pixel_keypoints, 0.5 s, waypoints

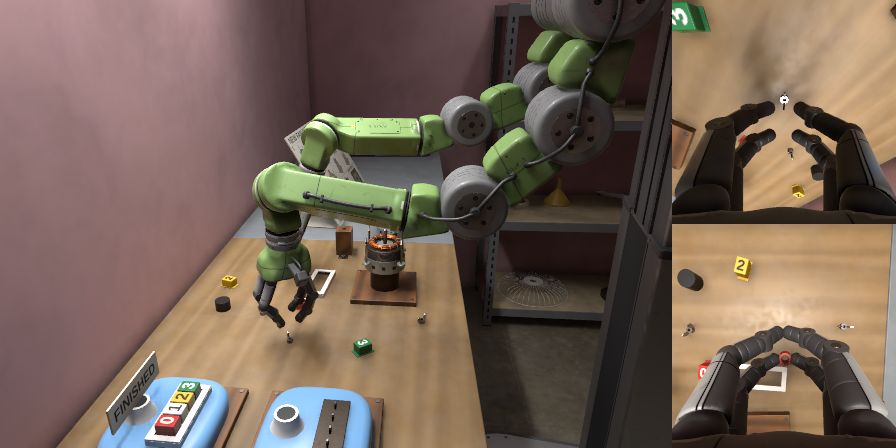R -106 27 1191, -31 86 40, 14 -37 92, 0, tips 18 -7 146, 18 6 146, -18 15 147, -18 -13 147. L -92 166 948, 0 89 46, -90 19 -38, 20, tips 19 18 147, 18 -18 146, -18 -17 146, -18 18 146. Base. Camera 563, -4 -93 -37

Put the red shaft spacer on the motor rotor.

R540408409520487409522480416t500502499i500496498m500494498r500506498 L447548500439635499461625501t500500500i500500500m500500500r500500500 B500500500
